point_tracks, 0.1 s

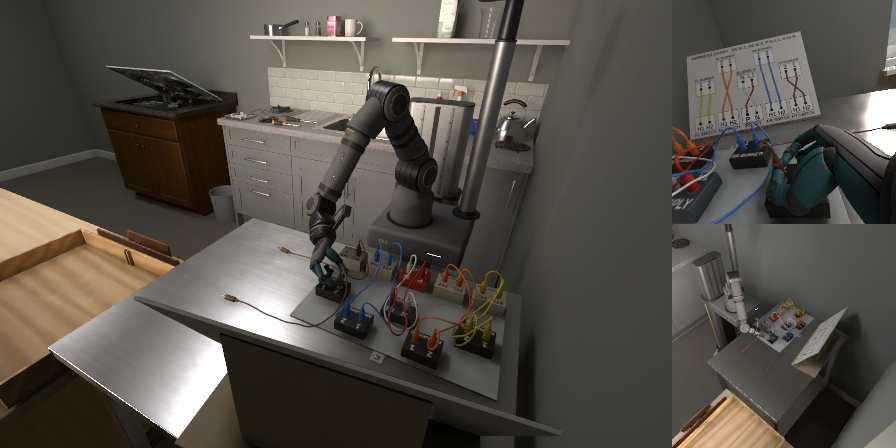R 9 132 744, 61 77 -22, -68 35 -65, 2, tips 16 28 91, 16 48 92, 6 38 52. Base. Camera 621, 1 -87 -49
0: (307.3, 240.3, 0.770)
1: (342.2, 279.8, 0.751)
2: (335.5, 284.4, 0.737)
3: (0.016, 0.028, 0.091)
4: (0.016, 0.048, 0.092)
5: (0.006, 0.038, 0.052)
base: (0.000, 0.000, 0.000)

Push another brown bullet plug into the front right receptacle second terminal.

0: (306.9, 240.1, 0.770)
1: (341.9, 279.4, 0.751)
2: (334.9, 284.2, 0.736)
3: (0.016, 0.026, 0.091)
4: (0.016, 0.049, 0.092)
